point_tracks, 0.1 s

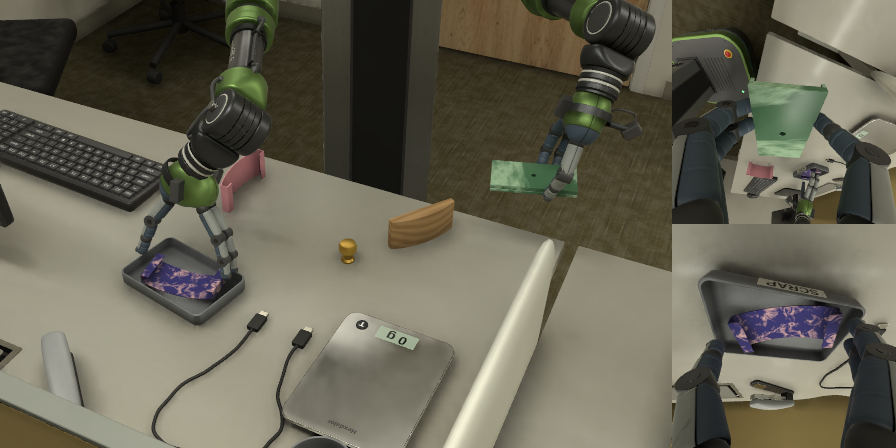R -230 49 1310, -11 93 36, 94 21 -27, 126, tips 0 -75 145, 12 74 147, -12 74 147. L 325 -73 1296, -27 71 65, -19 62 -76, 59, tips 0 39 145, 12 -38 146, -12 -38 146. Base. Camera 907, 0 -78 -62
0: (188.3, 180.8, 1.267)
1: (142.7, 244.5, 1.329)
2: (227.8, 265.8, 1.290)
3: (0.000, -0.075, 0.145)
4: (0.012, 0.074, 0.147)
5: (-0.012, 0.074, 0.147)
10: (586.2, 111.8, 1.219)
11: (550.0, 190.5, 1.266)
12: (549.7, 160.2, 1.326)
13: (0.000, 0.039, 0.145)
14: (0.012, -0.038, 0.146)
15: (-0.012, -0.038, 0.146)
base: (0.000, 0.000, 0.000)

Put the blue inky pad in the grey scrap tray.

0: (196.7, 163.6, 1.253)
1: (144.1, 224.9, 1.312)
2: (233.8, 248.6, 1.291)
4: (0.012, 0.073, 0.147)
5: (-0.012, 0.073, 0.147)
10: (586.3, 111.5, 1.218)
11: (549.9, 187.2, 1.271)
12: (549.7, 162.8, 1.320)
13: (0.000, 0.021, 0.143)
14: (0.012, -0.023, 0.143)
15: (-0.012, -0.024, 0.143)
